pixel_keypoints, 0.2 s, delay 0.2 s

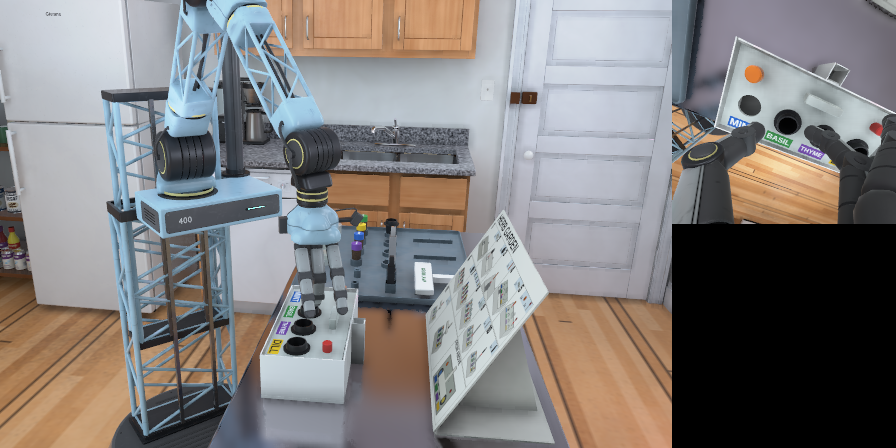R -48 126 1171, -1 94 33, 24 33 -91, 53, tips 0 -38 176, 30 124 158, 0 38 178, -30 125 157. Camera 1538, 1 -95 -31

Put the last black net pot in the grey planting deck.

R490470560485543553495560562t500499500i500501499m500499500r500500500
